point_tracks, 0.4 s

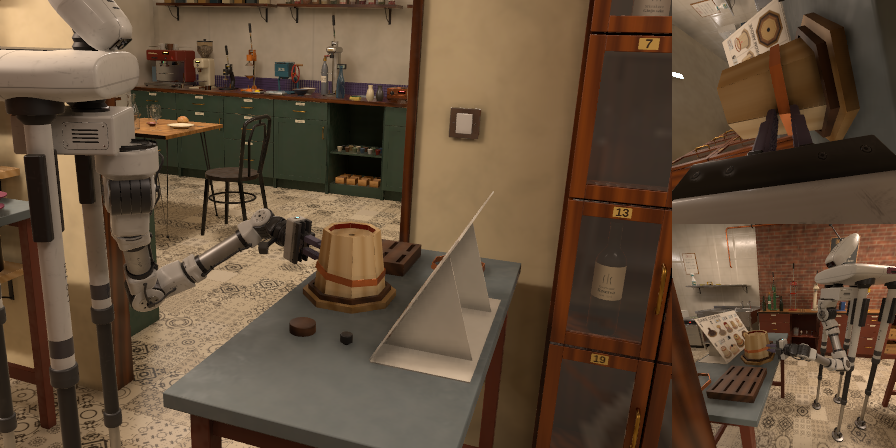R -30 72 1579, 71 33 -62, -12 93 35, 19. Base. Camera 587, 3 -96 -27
0: (290.2, 235.5, 1.654)
1: (323.6, 244.9, 1.572)
2: (321.9, 259.1, 1.586)
base: (0.000, 0.000, 0.000)

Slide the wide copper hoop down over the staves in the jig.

0: (289.5, 243.1, 1.661)
1: (322.7, 252.7, 1.580)
2: (321.0, 266.8, 1.594)
